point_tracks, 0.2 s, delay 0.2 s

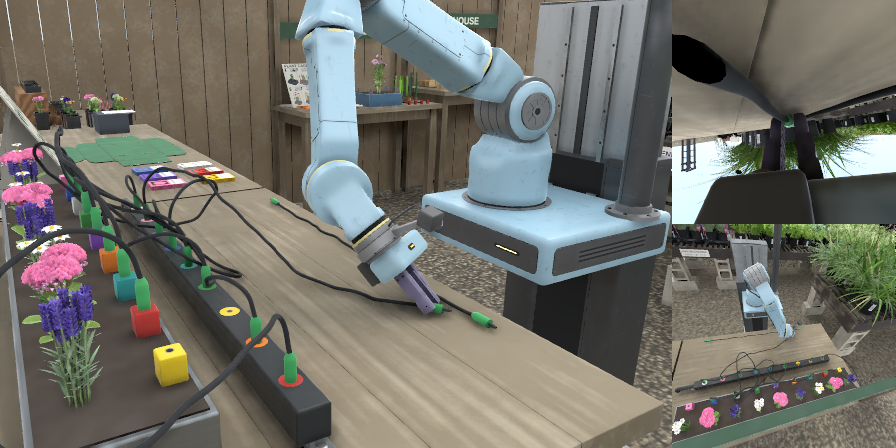R 120 104 784, 62 78 -8, 44 -27 86, 10. Base. Camera 352, 0 -95 -30
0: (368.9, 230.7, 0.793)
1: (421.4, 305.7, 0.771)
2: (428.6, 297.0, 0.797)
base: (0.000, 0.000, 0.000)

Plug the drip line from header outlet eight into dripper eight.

0: (361.0, 166.0, 0.772)
1: (410.6, 243.7, 0.761)
2: (415.1, 239.2, 0.779)
